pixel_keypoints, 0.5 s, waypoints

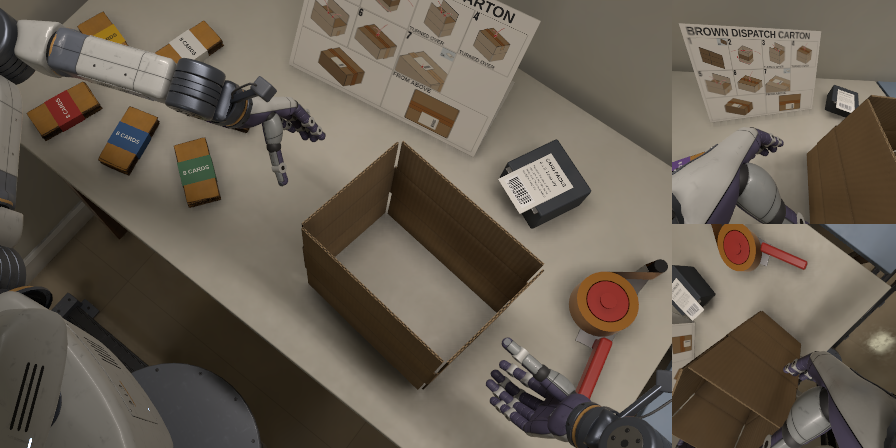R 235 186 1009, -69 -59 42, 14 46 88, 96, tips 15 -13 123, 21 102 125, 4 107 125, -12 107 122, -28 105 102. L -57 -110 1182, 41 75 52, -45 66 -60, 96, tips 15 12 123, 21 -106 124, 4 -106 125, -12 -107 121, -28 -104 103. Base. Camera 1317, 0 -33 -94

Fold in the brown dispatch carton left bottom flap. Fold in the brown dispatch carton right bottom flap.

R741785486672672485665711487t500501500i500504499m500500500r500500500l500500500 L433297467425410514488360465t500500500i500500500m500500500r500500500l500499500 B500500500
